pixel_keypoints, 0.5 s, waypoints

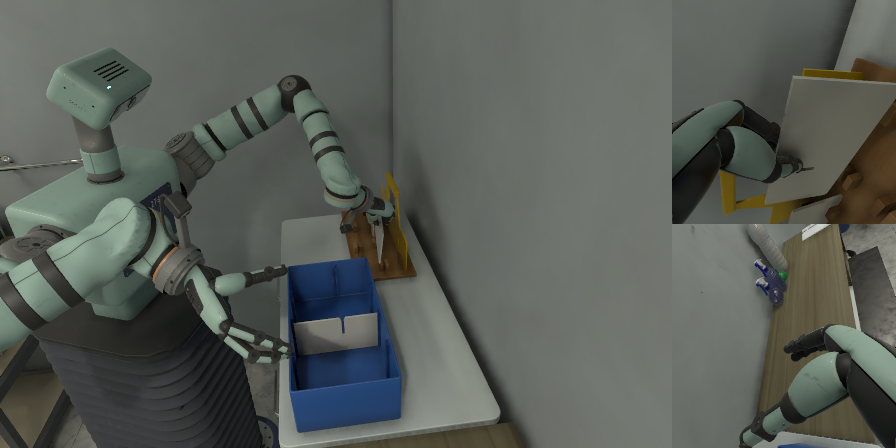R -65 101 525, 95 6 31, 11 86 -50, 81, tips 13 -10 103, 18 89 104, 3 90 105. L 116 -4 1150, 2 41 91, -100 10 -2, 0, tips 13 -33 105, 20 -43 106, 4 -46 105. Base. Camera 715, -7 -86 -51

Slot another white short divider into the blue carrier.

R338623500442566500446686500t500500500i500500500m500500500 L525436434528470442540471434t503483494i497510495m500505498
